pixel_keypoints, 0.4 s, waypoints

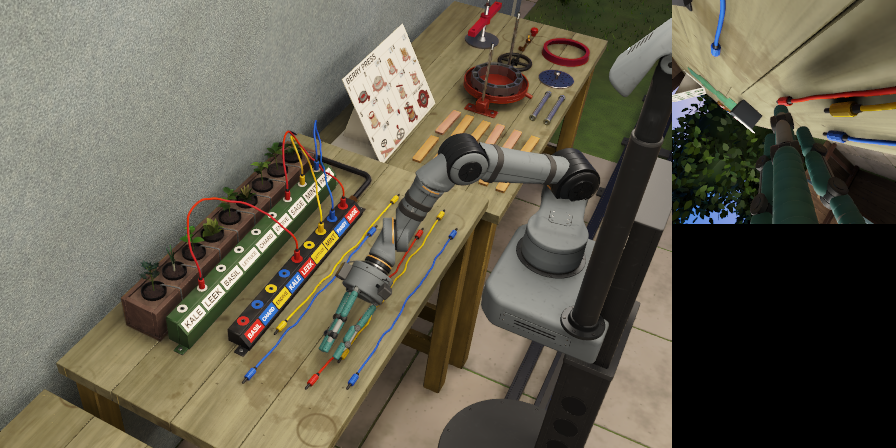R -13 274 1763, -50 84 -20, 24 36 90, 28. Base. Camera 1417, 3 -75 -66

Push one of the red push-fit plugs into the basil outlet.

R521620502491685503497692499 B500500500
